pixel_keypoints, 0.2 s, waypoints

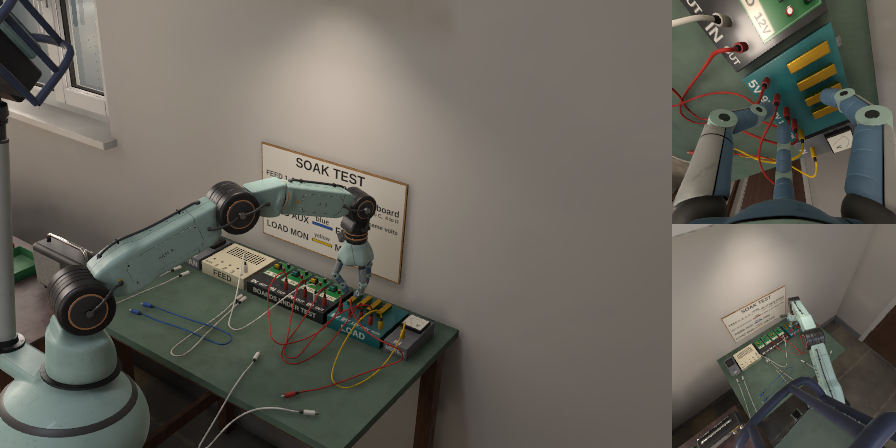R 49 174 1909, -2 89 45, 100 6 -7, 46, tips 0 -21 147, 46 27 147, -16 9 147. Base. Camera 1131, 3 -89 -45

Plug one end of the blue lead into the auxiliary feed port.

R521517492505575492532577492t500500500i500500500m501500500 B500500500
